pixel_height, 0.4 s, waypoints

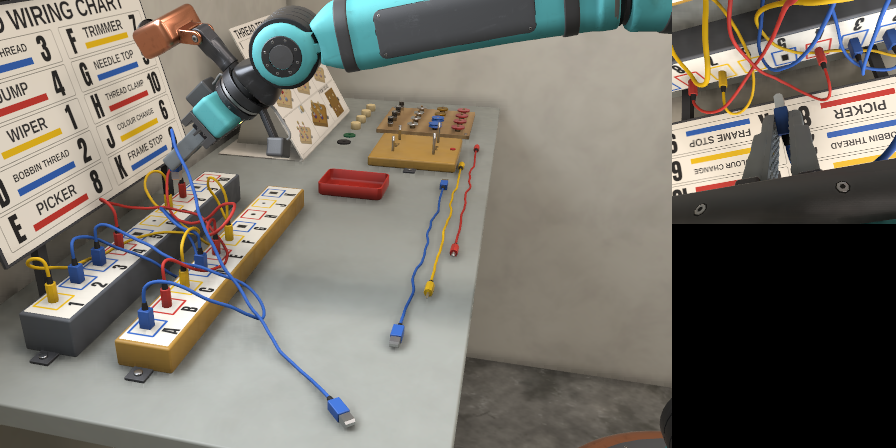R -213 287 856, -71 69 18, -24 0 -97, 11. Base. Camera 455, 0 41 91, 100 0 0

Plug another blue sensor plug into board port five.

R137203098500500500489 B500500500
